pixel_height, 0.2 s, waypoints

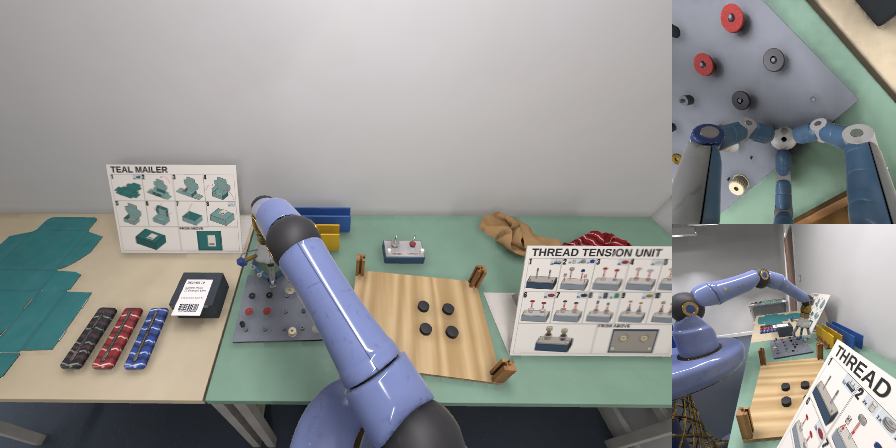R -201 775 553, -2 97 -24, -25 23 94, 23, tips 0 -20 132, 16 10 133, -18 9 132. Base. Camera 789, 0 69 72, 100 0 0

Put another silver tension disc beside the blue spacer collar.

R271276029500500500485t500502499i495497497m504498498 B500500500
